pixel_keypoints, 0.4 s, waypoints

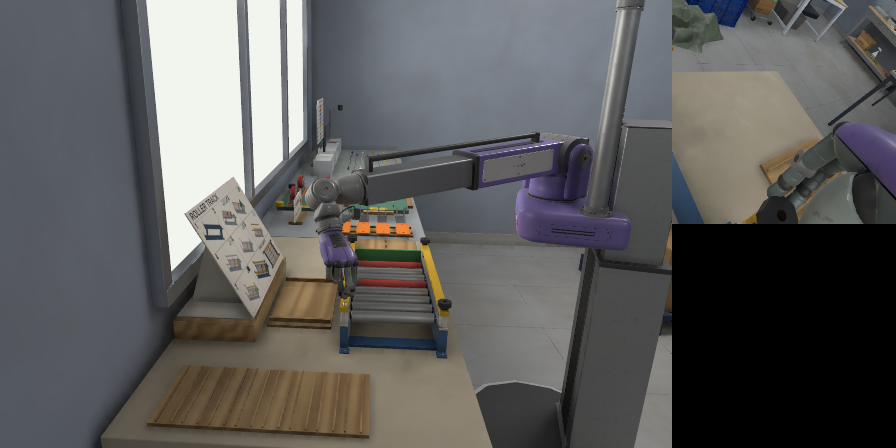R 21 151 1164, -1 95 30, 39 28 -87, 23, tips 14 29 121, 24 66 123, 6 68 122, -8 29 64, -17 31 56. Base. Camera 633, 1 -96 -29

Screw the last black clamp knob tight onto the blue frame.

R508534506505602501511609512t501516495i499492498m500492497r500500499l501500501 B500500500
